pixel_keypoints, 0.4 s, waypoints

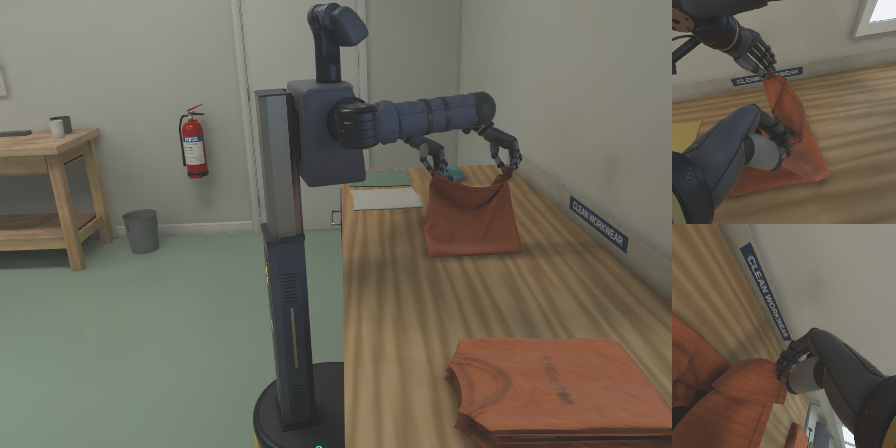R 533 -171 1726, 3 98 -20, 100 -2 5, 0, tips 17 44 121, 20 60 125, 4 59 124, -12 54 122, -28 56 109. L 309 -159 1723, 8 98 -20, -100 7 -7, 0, tips 16 -44 121, 21 -58 125, 5 -56 123, -12 -53 122, -28 -56 110. Base. Camera 1490, -4 -94 -34

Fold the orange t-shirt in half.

R664366503665419503669418503t500510496i500491496m500496498r500500500l500500500 L592371503594425503600425503t501490496i499509497m500502499r500499500l500500500 B500500500
